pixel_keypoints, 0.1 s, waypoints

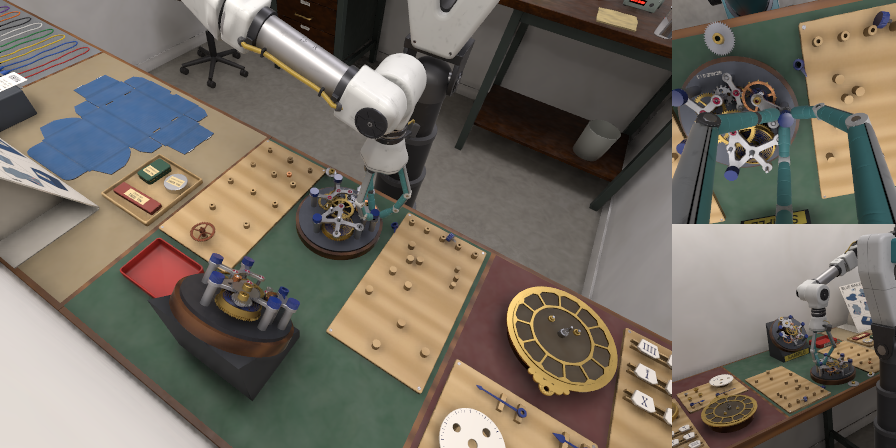R 81 -26 787, -3 62 78, 28 76 -59, 15, tips 0 -12 199, 14 8 199, -12 7 199. Camera 1547, 8 -61 -79

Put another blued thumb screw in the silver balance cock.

R544419502535475497539486507t500506498i489495496m510495496
